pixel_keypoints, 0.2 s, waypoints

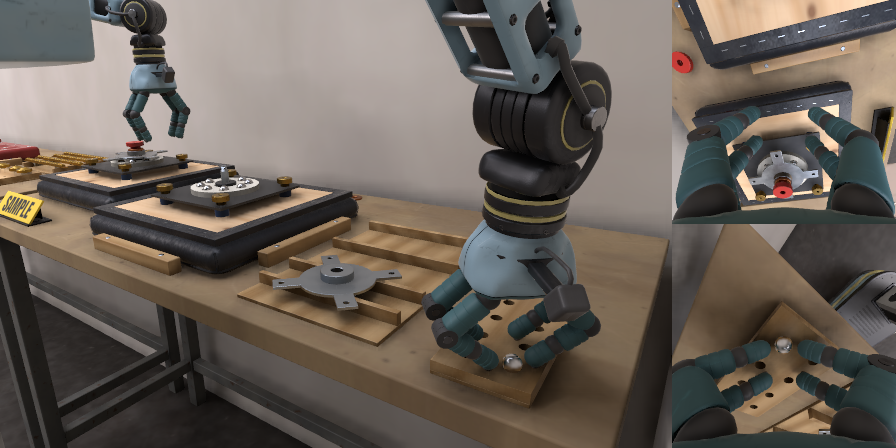R 146 120 427, 2 91 42, -100 5 -4, 23, tips 18 -19 109, 19 20 108, -19 20 109, -19 -19 109. L -362 -188 993, 3 95 30, -75 22 -62, 49, tips 18 33 131, 19 -33 131, -19 -33 131, -19 33 131. Base. Camera 255, -3 -95 -30

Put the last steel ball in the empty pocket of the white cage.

R682522497682700500644703501t500504501i500496501m500495500r500505500 L316271499307365498341360501t500500500i500500500m500500501r500500500
